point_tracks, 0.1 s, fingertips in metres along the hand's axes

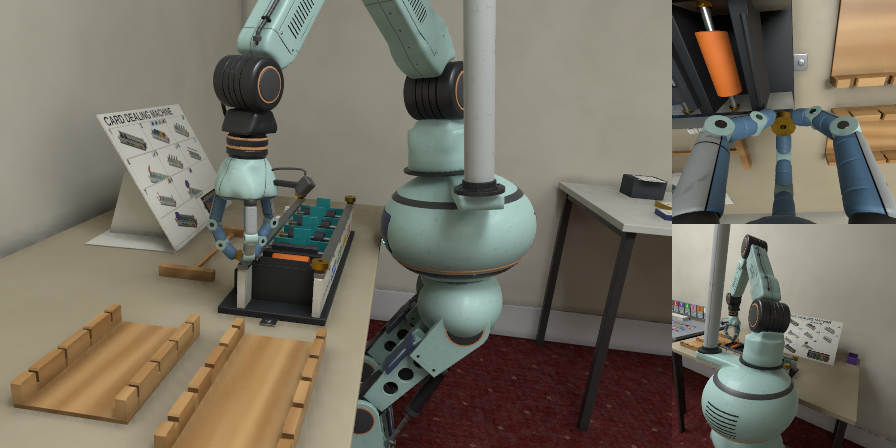R -140 44 778, -8 96 28, -66 16 -74, 20, tips 0 -18 145, 15 8 145, -16 9 145. Base. Camera 368, 7 -96 -28
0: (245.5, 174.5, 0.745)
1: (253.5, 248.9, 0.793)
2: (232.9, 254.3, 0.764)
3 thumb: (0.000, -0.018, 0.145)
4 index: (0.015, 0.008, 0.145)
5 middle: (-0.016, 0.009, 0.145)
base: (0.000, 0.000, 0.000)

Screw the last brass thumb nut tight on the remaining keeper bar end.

0: (245.1, 173.7, 0.745)
1: (251.0, 250.3, 0.784)
2: (234.7, 251.3, 0.774)
3 thumb: (0.000, -0.003, 0.138)
4 index: (-0.005, -0.001, 0.133)
5 middle: (0.003, -0.004, 0.133)
